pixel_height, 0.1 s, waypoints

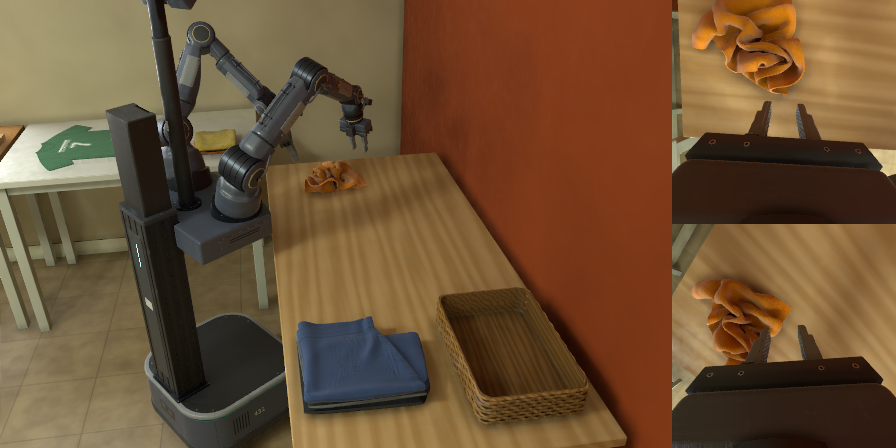R 62 938 2158, 15 97 21, 82 0 -57, 39. L -173 958 2135, 38 92 6, 13 1 -99, 35. Base. Camera 1111, -1 50 86, 100 3 0

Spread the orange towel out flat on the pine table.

R358158122 L298168103499500501500 B500500500
